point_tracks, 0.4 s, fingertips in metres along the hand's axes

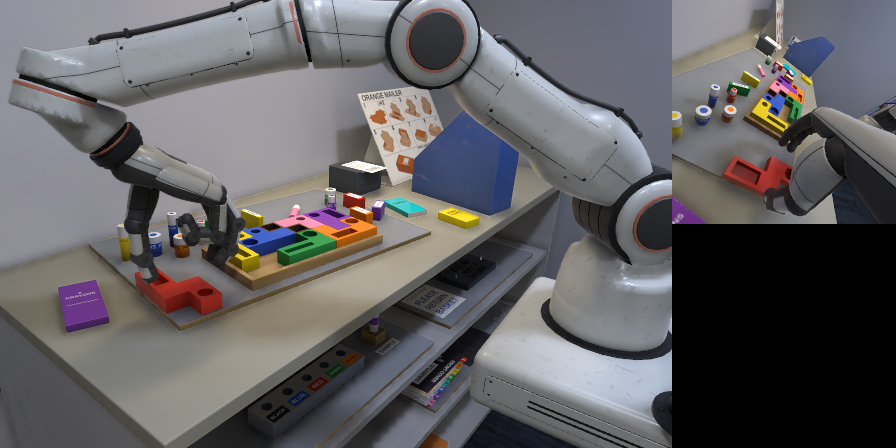R -223 55 759, -3 93 37, 78 -21 59, 81, tips 21 15 177, 34 117 178, 9 117 178, -14 57 94, -30 55 85. Base. Camera 1158, 3 -93 -36
0: (176.8, 182.0, 0.715)
1: (150.0, 269.0, 0.729)
2: (215.2, 251.8, 0.788)
3 thumb: (0.021, 0.015, 0.177)
4 index: (0.034, 0.117, 0.178)
5 middle: (0.009, 0.117, 0.178)
6 ring: (-0.014, 0.057, 0.094)
7 little: (-0.030, 0.055, 0.085)
base: (0.000, 0.000, 0.000)

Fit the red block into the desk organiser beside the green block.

0: (172.5, 196.6, 0.712)
1: (146.3, 284.4, 0.724)
2: (209.9, 264.3, 0.789)
